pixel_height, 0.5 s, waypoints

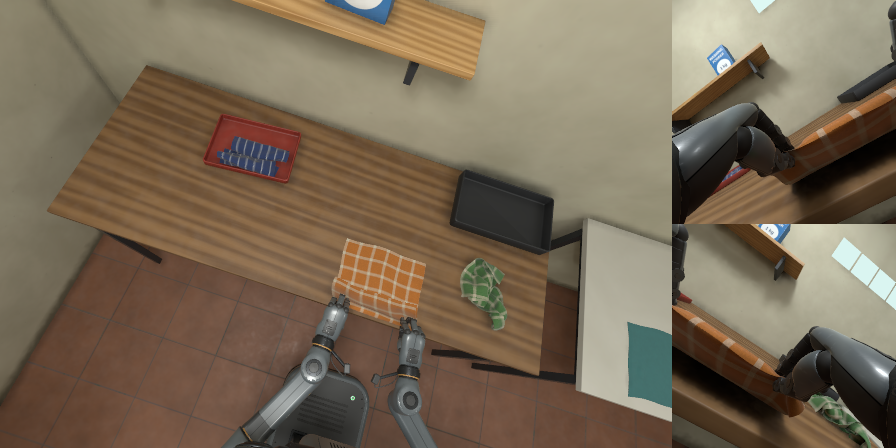R 338 1065 56, 13 71 69, 21 -70 69, 0, tips 16 34 124, 24 50 125, 6 51 125, -14 43 56. L 146 1062 118, 29 71 64, -20 70 -69, 0, tips 16 -35 125, 24 -51 125, 6 -51 125, -14 -43 56. Base. Camera 1146, 11 94 33, 99 -11 0

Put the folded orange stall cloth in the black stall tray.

R429288257505500498500t501512497i499493498m500494497r500499501 L360265259504501498500t501487496i499507498m500505497r500500500 B500500500
